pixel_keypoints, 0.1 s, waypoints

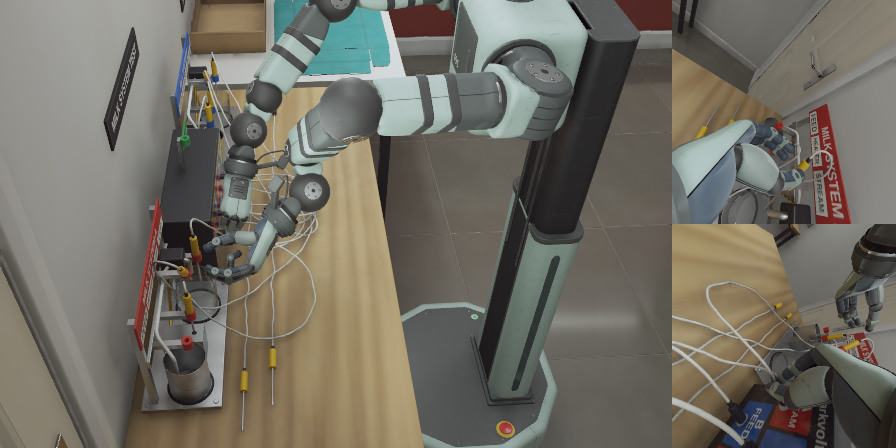R -203 16 1366, -32 70 63, 7 68 -73, 0, tips 18 33 104, 15 44 106, 5 36 59, -8 32 50. L -206 57 1156, -99 12 -6, -13 -97 21, 22, tips 13 -22 104, 20 -56 105, 5 -56 105, -9 -34 56. Base. Camera 1039, 1 -73 -68

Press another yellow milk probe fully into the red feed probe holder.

R402439499386499501386513498t497517493i501489496m500500501r500500501 L446538501373532500375569501t500500500i500499500m500500500r500500499 B500500500
